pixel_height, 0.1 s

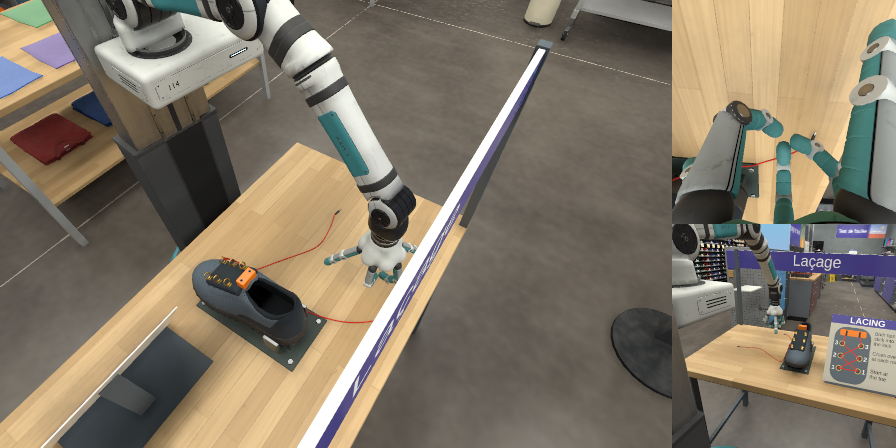R 98 782 451, -2 100 1, 15 2 -99, 14, tips 0 -15 133, 112 -37 130, 9 12 133, -9 12 133, -112 -37 129. Base. Camera 849, 0 80 61, 100 0 0

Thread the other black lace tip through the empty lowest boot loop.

R381289055499456498499t500500500i500500500m500500500r500500500l501500501 B500500500
